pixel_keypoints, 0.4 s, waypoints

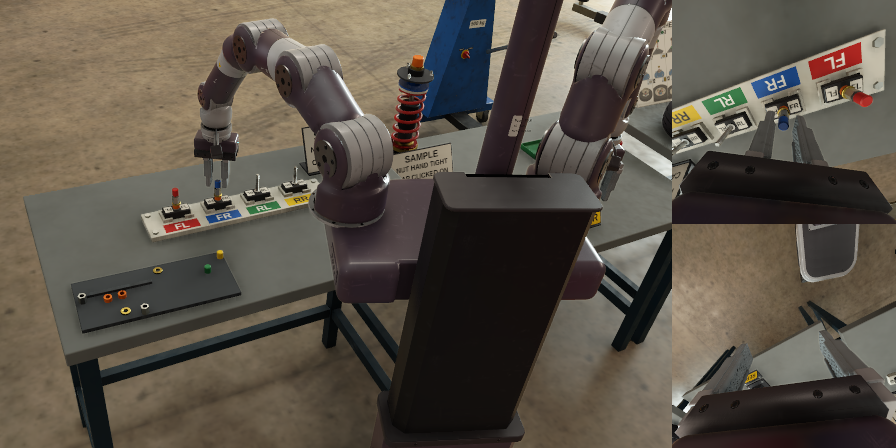R 531 -67 1468, -9 79 60, -99 0 -15, 94. L -283 -104 1618, -9 80 60, -100 -10 -2, 27. Base. Camera 1013, 9 -79 -60

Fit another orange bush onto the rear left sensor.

R761381500 L368369470361435471379438471 B500500500
